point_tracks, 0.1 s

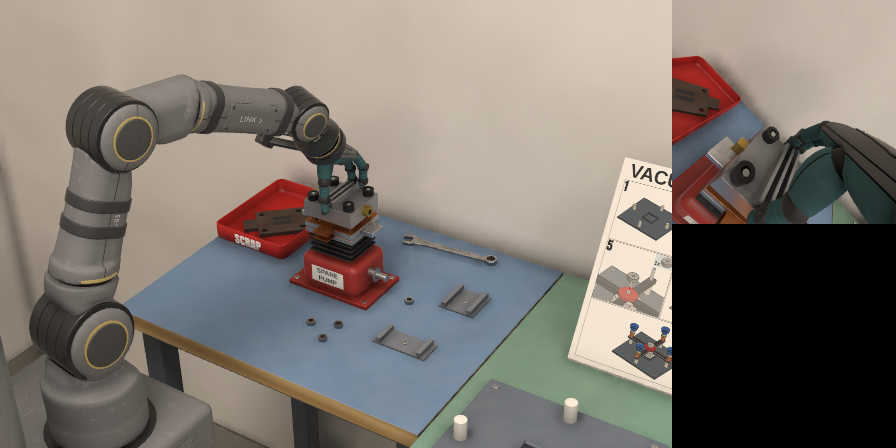R 7 -43 1738, 3 85 52, 58 -44 69, 70, tips 13 -1 104, 18 81 105, 4 82 105. Camera 1847, -4 -85 -52
0: (337.1, 125.9, 1.675)
1: (322.4, 207.9, 1.707)
2: (355.7, 183.3, 1.769)
3: (0.013, -0.001, 0.104)
4: (0.018, 0.081, 0.105)
5: (0.004, 0.082, 0.105)

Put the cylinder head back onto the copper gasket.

0: (337.5, 130.0, 1.679)
1: (325.8, 209.7, 1.715)
2: (353.5, 189.1, 1.767)
3: (0.014, 0.029, 0.102)
4: (0.017, 0.061, 0.106)
5: (0.004, 0.071, 0.105)
